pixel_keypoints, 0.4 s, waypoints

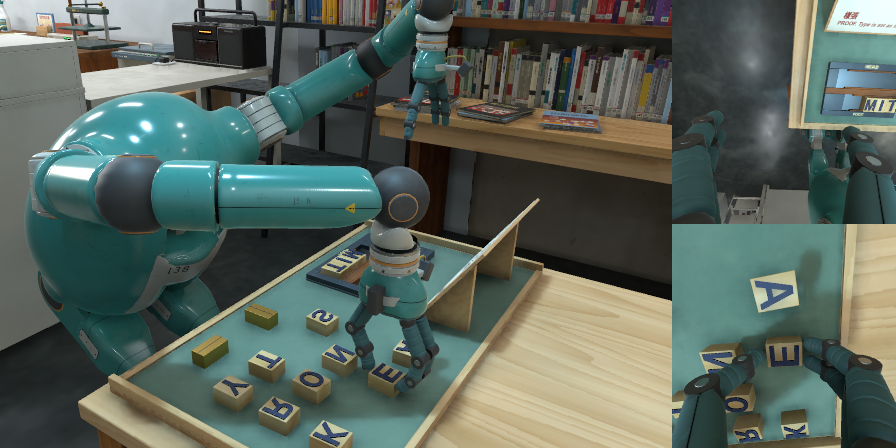R 68 187 753, -2 93 38, 79 24 -56, 43, tips 0 -30 145, 12 29 147, -12 30 147. L 181 -201 1172, -1 92 39, -55 32 -77, 126, tips 0 75 145, 12 -74 147, -12 -74 147. Base. Camera 1242, 1 -92 -39

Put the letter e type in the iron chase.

R555594500537705493564724509t500512497i500490498m500490498 L592260500 B500500500
